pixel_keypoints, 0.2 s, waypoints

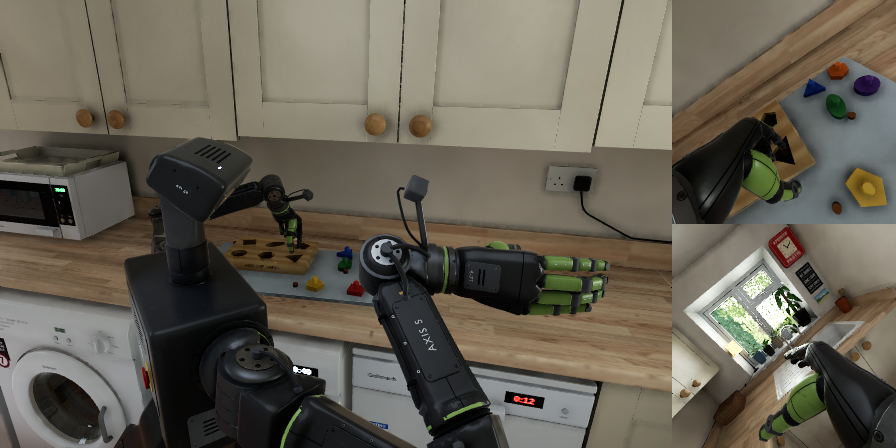R 283 46 576, 85 -5 53, 53 17 -83, 96, tips 15 -12 123, 21 106 124, 4 106 125, -13 107 122, -28 104 102. L -128 70 1400, 8 98 17, -24 18 -95, 35, tips 15 -12 125, 15 -80 126, 7 -43 74, -10 -40 66, -21 -39 59. Base. Camera 665, 0 -94 -35

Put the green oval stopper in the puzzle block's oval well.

R654566500 L457477494464533503467528495t500490500i500505500m500500500r500499499l499500499 B500500500
